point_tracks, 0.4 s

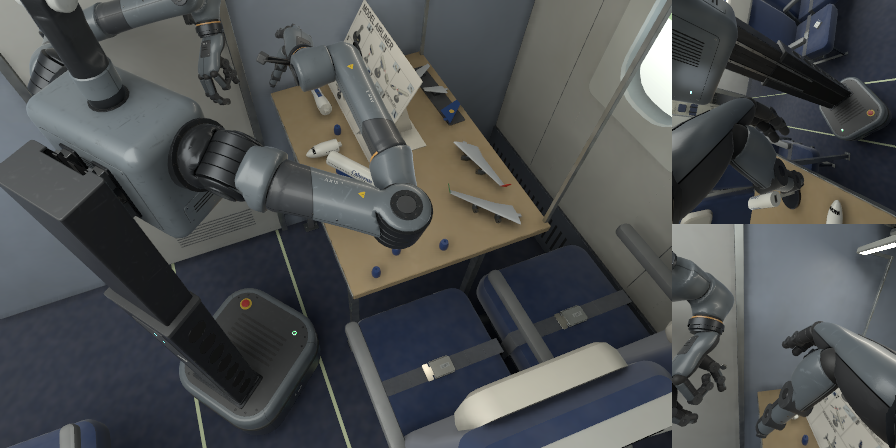R -132 -383 1065, -46 10 88, 17 -97 20, 96, tips 17 -13 122, 29 106 123, 6 107 125, -18 107 121. L -279 -351 1198, 44 50 75, 33 -86 38, 56, tips 17 -11 124, 27 -83 125, 6 -83 124, -13 -40 67. Base. Camera 1939, -6 -55 -84
0: (298.1, 33.7, 0.959)
1: (272.9, 80.2, 1.054)
2: (282.8, 35.3, 1.076)
3: (0.017, -0.013, 0.122)
4: (0.029, 0.106, 0.123)
5: (0.006, 0.107, 0.125)
6: (-0.018, 0.107, 0.121)
10: (197.1, 52.5, 1.109)
11: (233.8, 77.5, 1.213)
12: (221.6, 99.3, 1.184)
13: (0.017, -0.011, 0.124)
14: (0.027, -0.083, 0.125)
15: (0.006, -0.083, 0.124)
16: (-0.013, -0.040, 0.067)
base: (0.000, 0.000, 0.000)

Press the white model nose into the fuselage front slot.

0: (297.6, 33.9, 0.957)
1: (272.4, 80.5, 1.052)
2: (282.3, 35.5, 1.074)
10: (196.5, 52.4, 1.107)
11: (233.2, 77.6, 1.211)
12: (221.0, 99.4, 1.182)
14: (0.027, -0.084, 0.124)
16: (-0.013, -0.040, 0.066)
base: (0.072, 0.000, 0.010)
